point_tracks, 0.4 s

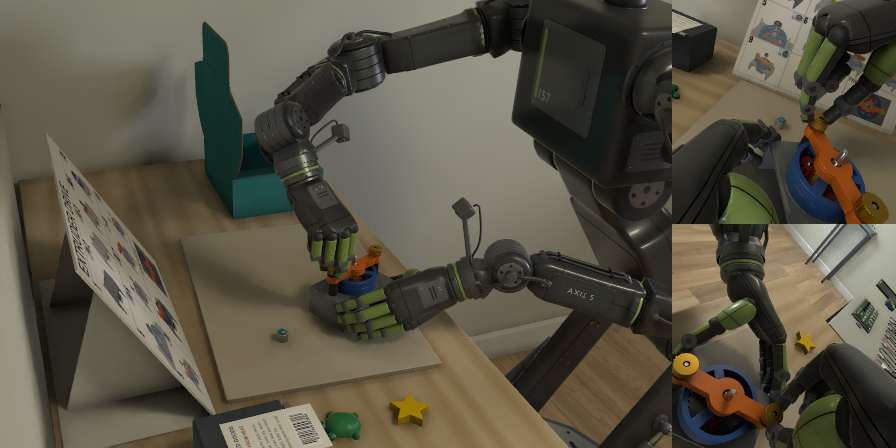R -6 65 1184, -4 87 48, 67 39 -64, 3, tips 14 33 124, 16 59 125, 7 44 70, -10 40 62, -21 39 56. L 50 113 1227, -65 17 74, 68 -31 66, 96, tips 16 15 121, 22 -111 121, 5 -111 124, -12 -103 123, -28 -104 103. Base. Camera 1529, 5 -88 -48
0: (334.3, 195.3, 1.126)
1: (325.8, 262.9, 1.192)
2: (336.1, 269.4, 1.177)
3: (0.014, 0.033, 0.124)
4: (0.016, 0.059, 0.125)
5: (0.007, 0.044, 0.070)
6: (-0.010, 0.040, 0.062)
7: (-0.021, 0.039, 0.056)
10: (423.1, 287.0, 1.137)
11: (390.7, 281.9, 1.265)
12: (342.2, 309.8, 1.188)
13: (0.016, 0.015, 0.121)
14: (0.022, -0.111, 0.121)
15: (0.005, -0.111, 0.124)
16: (-0.012, -0.103, 0.123)
17: (-0.028, -0.104, 0.103)
base: (0.000, 0.000, 0.000)

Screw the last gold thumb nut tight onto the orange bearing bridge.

0: (333.7, 194.2, 1.129)
1: (330.1, 261.6, 1.196)
2: (330.7, 268.7, 1.178)
3: (0.017, 0.044, 0.121)
4: (0.017, 0.047, 0.121)
5: (0.007, 0.044, 0.065)
6: (-0.010, 0.041, 0.058)
7: (-0.021, 0.039, 0.053)
10: (422.6, 287.1, 1.138)
11: (390.2, 281.8, 1.265)
12: (341.9, 310.3, 1.189)
13: (0.016, 0.004, 0.123)
14: (0.020, -0.097, 0.125)
15: (0.005, -0.098, 0.126)
16: (-0.012, -0.102, 0.123)
